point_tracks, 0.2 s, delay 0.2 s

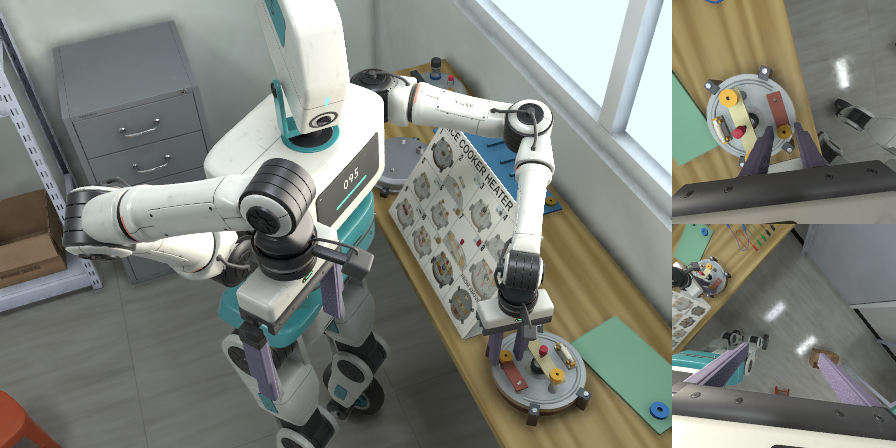R -42 152 895, 6 69 72, -54 63 -56, 128. L 334 257 1416, 6 69 72, -98 19 -9, 38. Base. Camera 1299, -6 -69 -72
0: (291.1, 284.8, 0.808)
1: (333.3, 304.1, 0.936)
2: (265.8, 390.8, 0.853)
10: (512.1, 317.9, 1.329)
11: (490.7, 357.0, 1.413)
12: (519.2, 351.0, 1.419)
base: (0.000, 0.000, 0.000)

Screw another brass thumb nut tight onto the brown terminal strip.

10: (511.9, 317.8, 1.328)
11: (496.1, 363.5, 1.402)
12: (513.1, 344.4, 1.429)
